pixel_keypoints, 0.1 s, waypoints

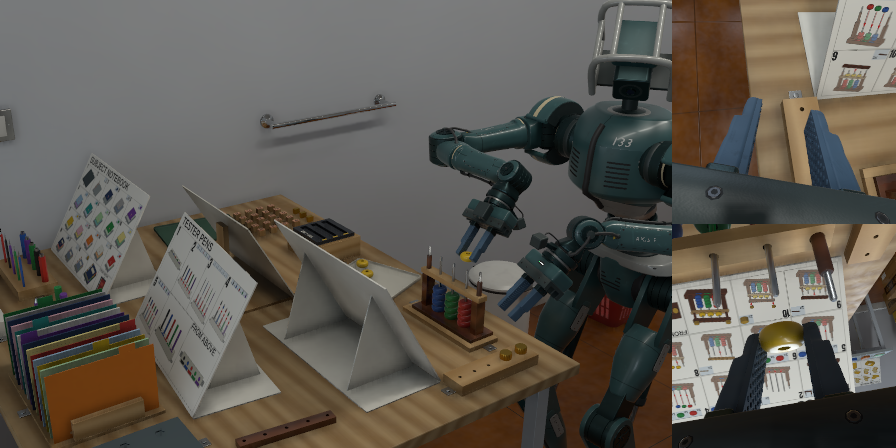R 296 66 1898, -53 83 -15, 65 29 -71, 30. L 343 167 1669, -68 72 9, -28 -37 88, 35. Base. Camera 994, -1 -92 -38

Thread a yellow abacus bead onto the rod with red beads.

R657484503623546502637556504 L715560500 B500499500
